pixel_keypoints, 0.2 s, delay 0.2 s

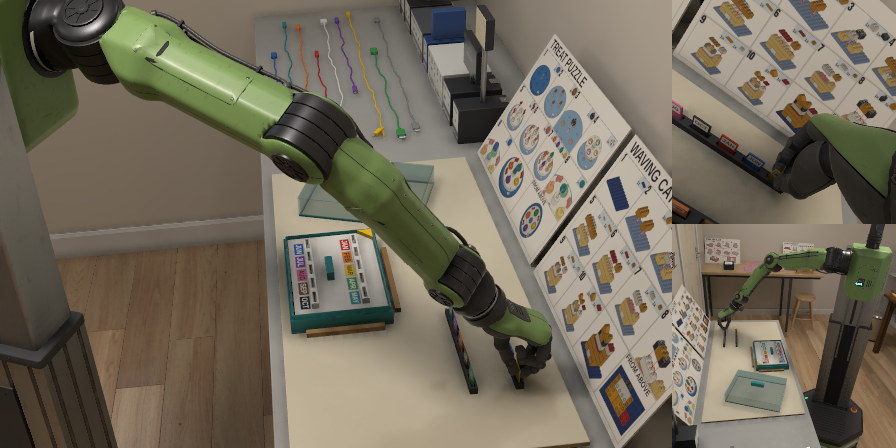R 273 213 1333, 5 83 55, 99 -10 6, 0, tips 15 41 124, 23 54 125, 6 53 125, -10 40 63. Base. Camera 1789, -5 -83 -55

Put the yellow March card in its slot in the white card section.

R687591487t501508497i500496499m500495498r500500496 B500500500
